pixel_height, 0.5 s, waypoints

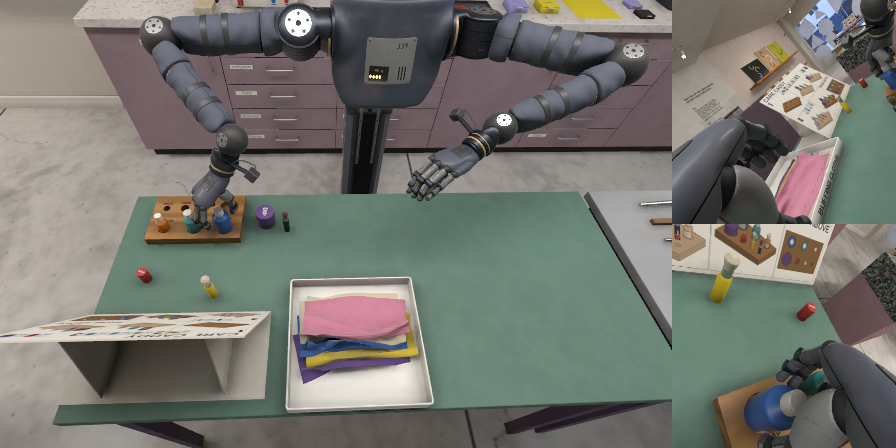R -284 756 574, 4 100 3, -74 5 -67, 56, tips 15 11 125, 24 82 126, 6 82 126, -10 40 66, -22 39 59. L 219 621 561, -44 84 -32, 71 54 45, 65, tips 15 -7 124, 21 -87 126, 4 -87 125, -12 -88 121, -27 -89 109. Base. Camera 826, 2 80 59, 100 -3 0

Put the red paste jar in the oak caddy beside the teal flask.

R213206119500500501501t500501500i500500500m500499500r500500500l500500501 L421190205500500500501t500500500i500500500m500500500r500500500l500499500 B500500500
